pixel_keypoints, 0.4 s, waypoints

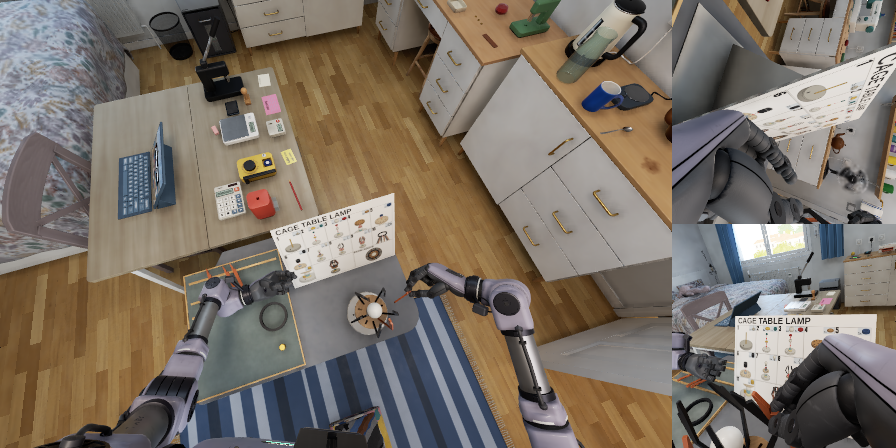R 205 181 687, -65 55 52, -44 -84 33, 0, tips 15 39 124, 21 53 126, 5 54 125, -12 43 56, -28 41 51. L -142 183 806, 91 -6 -41, -36 38 -85, 5, tips 15 -32 125, 22 -61 126, 5 -43 74, -11 -40 66, -27 -38 60. Base. Head 5 69. Camera 1006, 0 -36 -93

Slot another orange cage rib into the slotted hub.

R613567500576602499572592499t506528487i499484493m500488493r500500500l500500500 L406569474436592517441580522t500500500i500500500m500500500r500500500l500500500
